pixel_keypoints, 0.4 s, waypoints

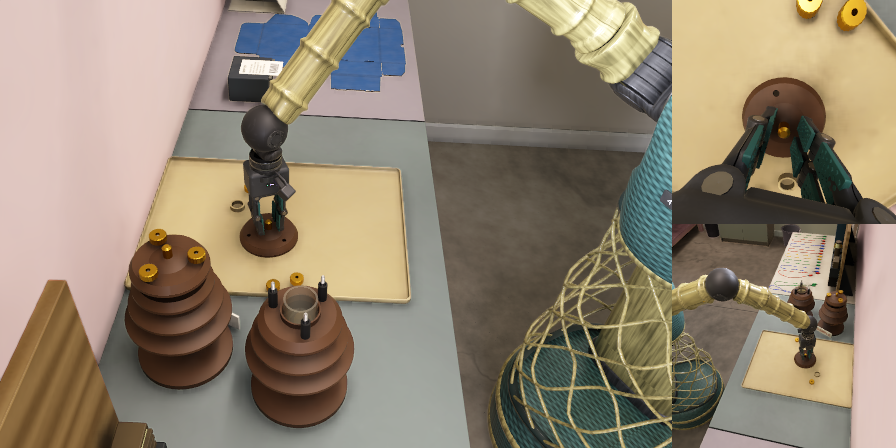R -143 -10 1325, -5 72 69, -93 22 -29, 30. Base. Camera 1765, 5 -72 -69

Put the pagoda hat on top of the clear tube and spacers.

R430429503440492501423497504 B500500500
